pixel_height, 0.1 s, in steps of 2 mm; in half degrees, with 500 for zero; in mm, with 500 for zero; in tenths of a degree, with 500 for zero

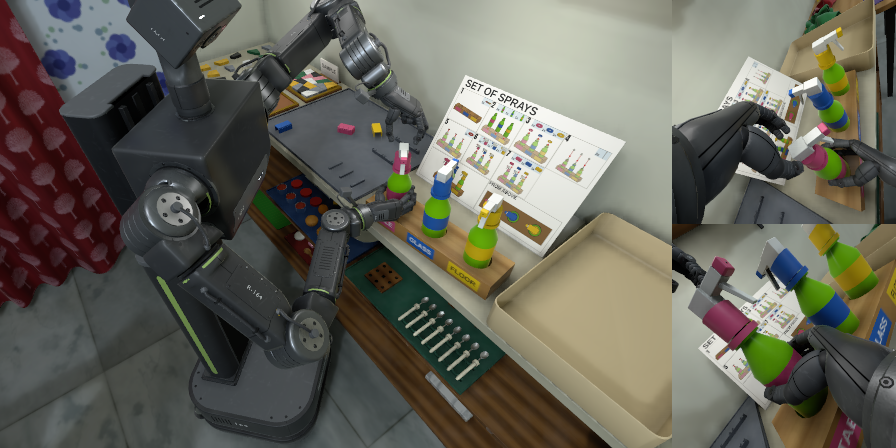R 130 645 761, 39 0 92, 92 0 -39, 50, tips 13 11 104, 18 74 107, 3 73 105, -11 74 102, -23 74 92. L 133 499 761, 1 100 0, -99 1 14, 41, tips 13 -12 105, 20 -66 106, 5 -66 106, -8 -34 55, -18 -33 50. Base. Camera 1569, -3 71 70, 100 4 0

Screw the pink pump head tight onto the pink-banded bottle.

R397187462500500500485t500530493i499493500m500484498r500494500l500500500 L404144527502498502491t500495500i500506500m500506500r500500500l500500499 B500500500
